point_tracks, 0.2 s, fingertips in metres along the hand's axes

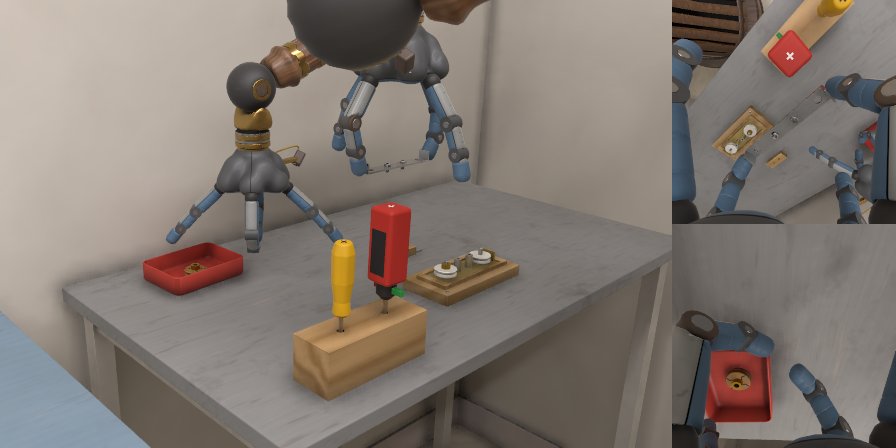R -144 40 1295, -1 95 32, 3 32 -95, 30, tips 0 -28 163, 145 0 158, 0 22 163, -146 0 157. L 85 -97 1029, -2 95 32, -73 21 -65, 122, tips 0 71 179, 116 0 177, 0 -71 179, -116 0 177. Base. Camera 519, 2 -95 -32
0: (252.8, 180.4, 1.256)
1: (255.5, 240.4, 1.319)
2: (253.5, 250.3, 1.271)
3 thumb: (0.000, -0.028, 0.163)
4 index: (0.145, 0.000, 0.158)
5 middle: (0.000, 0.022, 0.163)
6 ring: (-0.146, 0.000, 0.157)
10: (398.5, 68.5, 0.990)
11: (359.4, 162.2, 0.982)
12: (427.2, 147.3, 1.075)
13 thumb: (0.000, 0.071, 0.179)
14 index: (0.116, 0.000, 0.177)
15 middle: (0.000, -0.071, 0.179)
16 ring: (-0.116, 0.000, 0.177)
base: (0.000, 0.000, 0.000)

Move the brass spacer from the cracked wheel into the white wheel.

0: (231.9, 182.2, 1.254)
1: (235.3, 242.6, 1.315)
2: (232.3, 251.8, 1.272)
3 thumb: (0.000, -0.024, 0.163)
10: (398.5, 68.3, 0.990)
11: (363.3, 161.2, 0.987)
12: (423.9, 147.8, 1.070)
13 thumb: (0.000, 0.057, 0.177)
14 index: (0.115, 0.000, 0.177)
15 middle: (0.000, -0.050, 0.176)
16 ring: (-0.115, 0.000, 0.177)
